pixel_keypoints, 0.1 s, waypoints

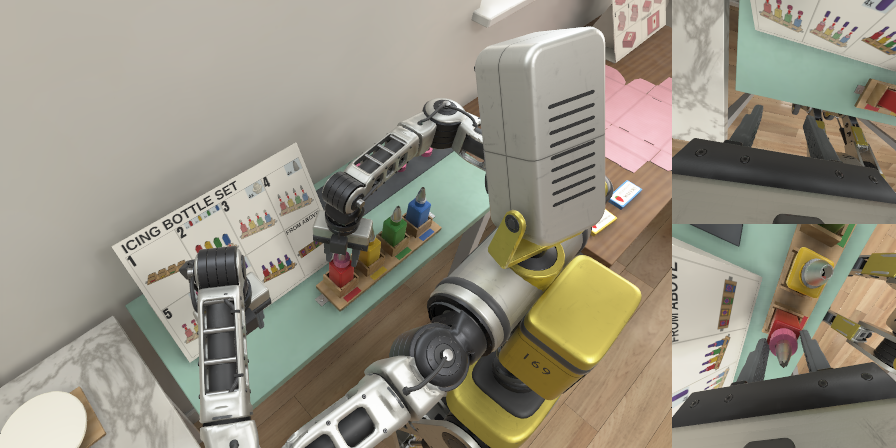R 13 72 992, 0 61 79, 97 19 -14, 44. L -163 190 806, -1 61 79, 74 -52 41, 57. Base. Camera 947, 0 -61 -79

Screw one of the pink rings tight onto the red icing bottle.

R506497501491554491519544511 L395611500424641500388681500 B500500500
